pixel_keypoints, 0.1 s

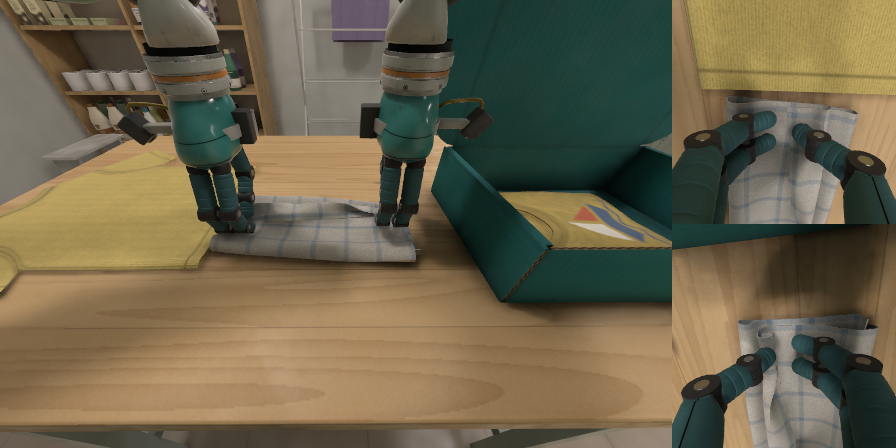R 72 -20 311, 1 74 68, -4 68 -74, 13, tips 0 -16 146, 12 15 147, -12 14 147. L -126 -11 304, 0 74 67, 0 -67 74, 13, tips 0 16 146, 12 -15 146, -12 -14 147. Base. Head 0 40. Camera 209, 0 -77 -64

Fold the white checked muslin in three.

R567352520549473509551493520t500500500i500500500m500499499 L375356515411479510404502511t500500500i500500500m500501500
